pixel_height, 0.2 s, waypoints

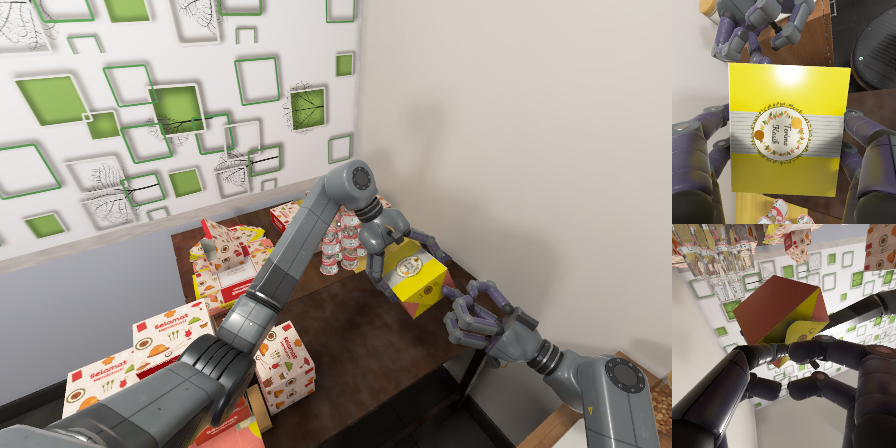R 239 504 429, -73 -12 67, -65 -15 -74, 0, tips 0 -1 176, 22 14 130, -22 13 130, -22 -13 130. L 177 518 498, 56 80 -21, -80 45 -41, 112, tips 22 69 177, 22 -63 176, -22 -63 177, -22 67 176. Camera 822, 0 60 80, 100 0 0

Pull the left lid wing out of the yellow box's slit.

R444293317500500500500t500502499i500501501m500500500r500500500 L411273304500500500485t500486501i501524500m501525499r501470500
